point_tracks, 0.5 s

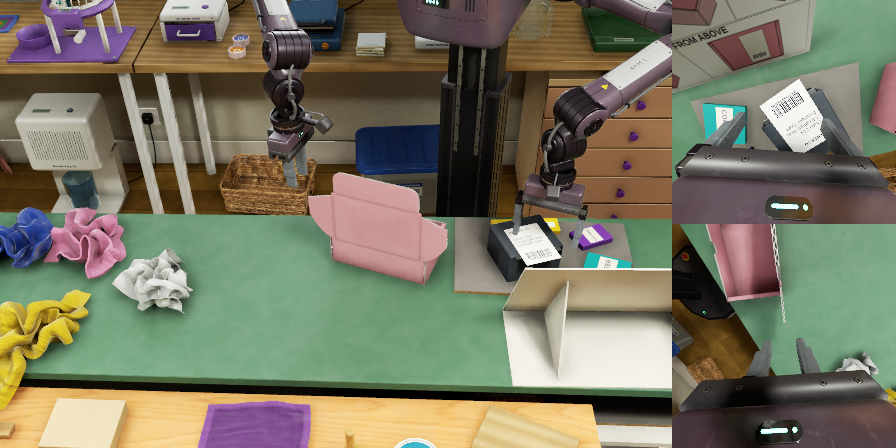R -81 -101 1645, 10 77 63, -43 60 -67, 35. L 428 23 1613, -2 85 53, -91 -24 34, 109. Base. Camera 1203, -5 -76 -65
0: (288.3, 125.6, 1.569)
1: (302.0, 167.1, 1.664)
2: (289.8, 181.9, 1.627)
10: (554.7, 182.9, 1.549)
11: (513.5, 226.5, 1.635)
12: (576.6, 241.9, 1.591)
base: (0.000, 0.000, 0.000)

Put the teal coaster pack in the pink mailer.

0: (288.4, 125.6, 1.569)
1: (302.2, 167.1, 1.663)
2: (289.9, 181.9, 1.627)
10: (613.0, 194.3, 1.543)
11: (570.1, 234.8, 1.637)
12: (634.7, 250.0, 1.593)
